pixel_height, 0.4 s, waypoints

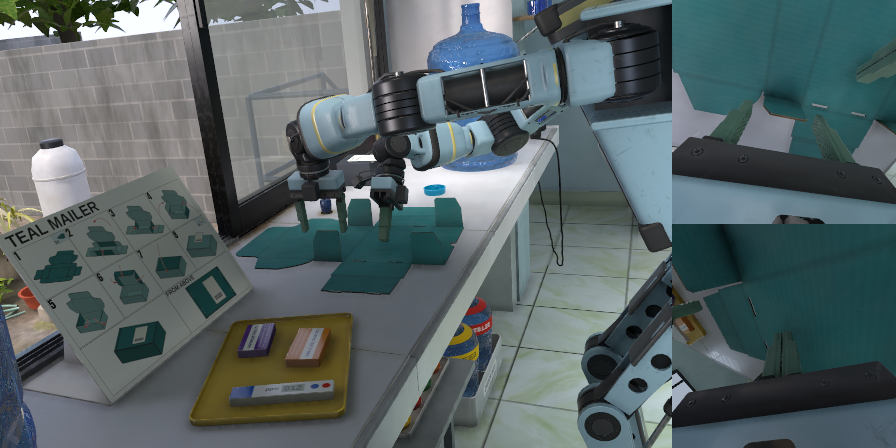R 52 488 1365, -20 83 -51, 29 55 78, 0. L -77 440 1332, 4 100 8, 94 -1 -35, 80. Base. Camera 524, -4 31 95, 99 11 0

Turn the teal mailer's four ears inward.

R384245010500500500505 L326247031500500500500 B500500500
